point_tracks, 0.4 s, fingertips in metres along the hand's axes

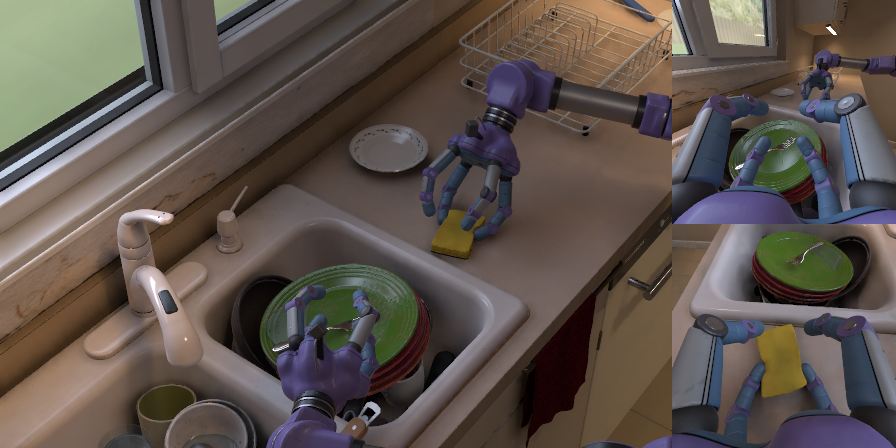R 215 -9 2013, -41 91 -6, -32 -8 94, 81, tips 0 -51 179, 52 0 179, -1 50 178, -52 -2 179. L 5 134 1694, 18 -65 74, 68 -46 -57, 66, tips 0 43 179, 43 0 179, 0 -43 179, -42 0 179. Camera 1362, -3 -75 -66
0: (481.8, 157.6, 2.020)
1: (466.9, 220.4, 1.965)
2: (443.3, 215.9, 2.061)
3 thumb: (0.000, -0.051, 0.179)
4 index: (0.052, 0.000, 0.179)
5 middle: (-0.001, 0.050, 0.178)
6 ring: (-0.052, -0.002, 0.179)
10: (323.1, 370.8, 1.605)
11: (357.8, 299.6, 1.669)
12: (319.1, 323.3, 1.718)
13 thumb: (0.000, 0.043, 0.179)
14 index: (0.043, 0.000, 0.179)
15 middle: (0.000, -0.043, 0.179)
16 ring: (-0.042, 0.000, 0.179)

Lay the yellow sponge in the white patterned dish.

0: (459.7, 148.4, 2.043)
1: (444.5, 210.3, 1.988)
2: (421.7, 206.1, 2.086)
5 middle: (-0.003, 0.053, 0.179)
6 ring: (-0.052, 0.004, 0.179)
10: (322.9, 370.7, 1.605)
11: (357.6, 299.5, 1.669)
12: (318.9, 323.3, 1.719)
13 thumb: (0.000, 0.042, 0.179)
